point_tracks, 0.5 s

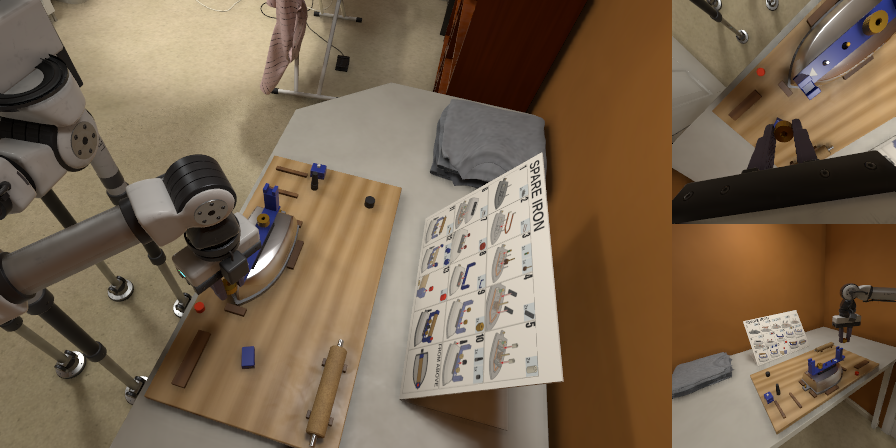R -169 96 636, -7 60 80, 68 -56 47, 24. Base. Camera 752, 7 -59 -80
0: (215.1, 241.3, 0.540)
1: (216.7, 292.8, 0.625)
2: (239.1, 275.4, 0.646)
base: (0.000, 0.000, 0.000)

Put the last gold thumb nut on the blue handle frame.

0: (225.6, 190.4, 0.559)
1: (234.6, 247.5, 0.646)
2: (238.4, 230.5, 0.666)
